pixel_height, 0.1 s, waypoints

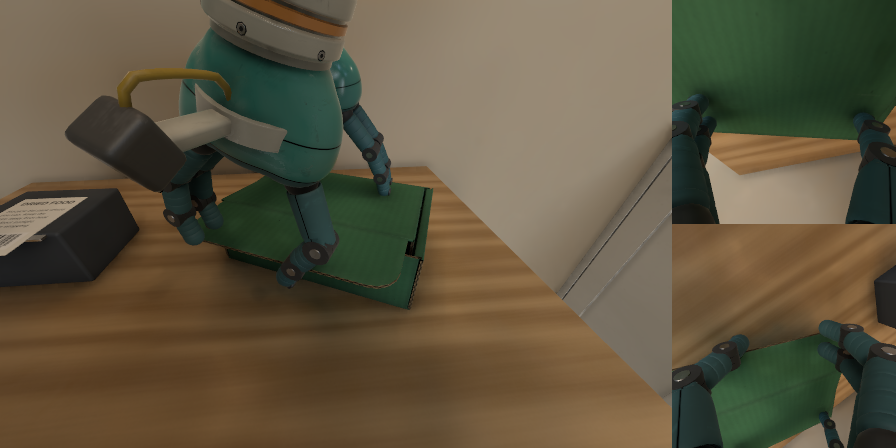R -75 137 165, -33 93 14, -87 -35 34, 65, tips 0 -42 146, 12 40 147, -12 40 146. L -7 145 329, 9 98 19, -94 2 35, 126, tips 0 76 145, 12 -76 145, -12 -74 147. Base. Head 12 35. Camera 240, 0 57 82, 100 0 0

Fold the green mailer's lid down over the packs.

R248231111502498499496t500504499i500500500m500499501 L328177089498501500492t500496502i500506502m500500499 B500500500 E500500
